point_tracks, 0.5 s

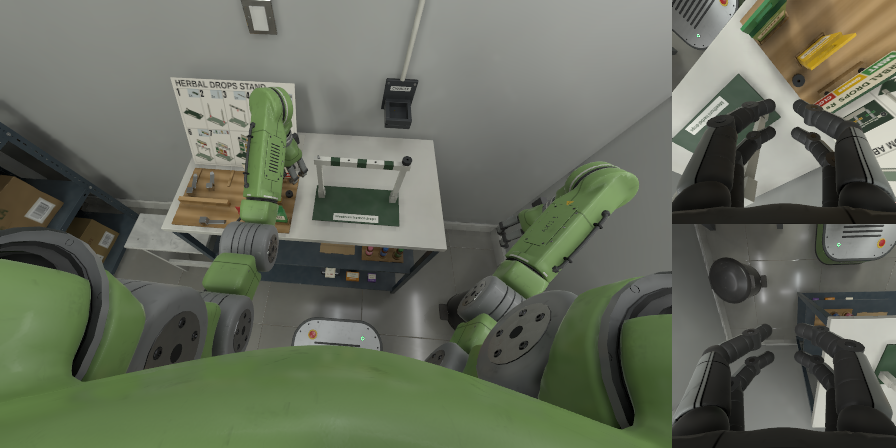R 491 43 687, 0 44 90, -100 -6 3, 24, tips 18 -20 147, 18 20 147, -18 20 147, -18 -20 147. L -138 -160 779, 2 39 92, -71 -65 29, 18, tips 19 17 147, 18 -17 147, -18 -18 147, -18 17 147. Base. Head 4 63. Camera 789, 0 -44 -90
0: (544.5, 218.3, 0.580)
1: (519.9, 238.8, 0.686)
2: (503.6, 237.8, 0.688)
3: (0.018, -0.020, 0.147)
4: (0.018, 0.020, 0.147)
5: (-0.018, 0.020, 0.147)
6: (-0.018, -0.020, 0.147)
10: (283.0, 146.5, 0.669)
11: (287.2, 168.5, 0.785)
12: (295.2, 175.7, 0.774)
13: (0.019, 0.017, 0.147)
14: (0.018, -0.017, 0.147)
15: (-0.018, -0.018, 0.147)
16: (-0.018, 0.017, 0.147)
base: (0.000, 0.000, 0.000)
head: (0.073, 1.108)

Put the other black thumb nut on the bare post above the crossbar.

0: (544.5, 218.4, 0.580)
1: (520.0, 238.9, 0.686)
2: (503.5, 237.9, 0.688)
3: (0.018, -0.021, 0.147)
4: (0.018, 0.021, 0.147)
5: (-0.018, 0.021, 0.147)
6: (-0.018, -0.021, 0.147)
10: (279.2, 163.0, 0.762)
11: (283.5, 181.7, 0.876)
12: (289.1, 189.1, 0.863)
13: (0.018, 0.018, 0.147)
15: (-0.018, -0.017, 0.147)
